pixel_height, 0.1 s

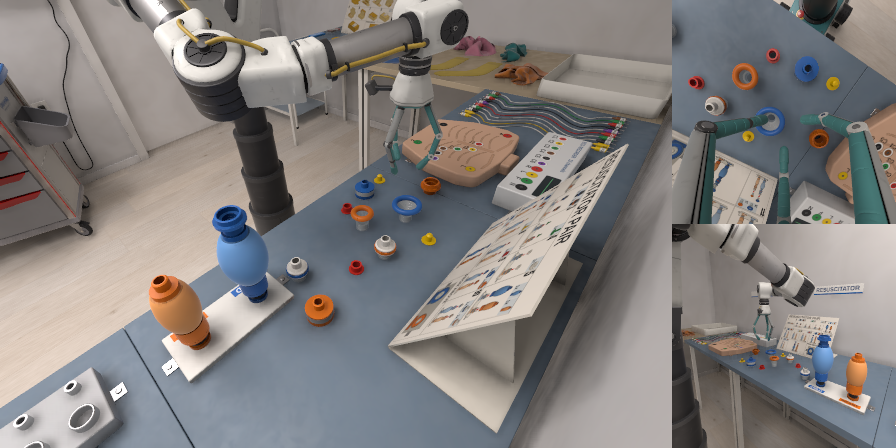R 136 399 647, -1 100 0, 69 1 72, 56, tips 0 -34 199, 30 18 199, -30 17 200. Base. Camera 540, -4 67 74, 100 6 0

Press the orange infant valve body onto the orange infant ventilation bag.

R420163110500502499500t500500500i500500500m500500500 B500500500
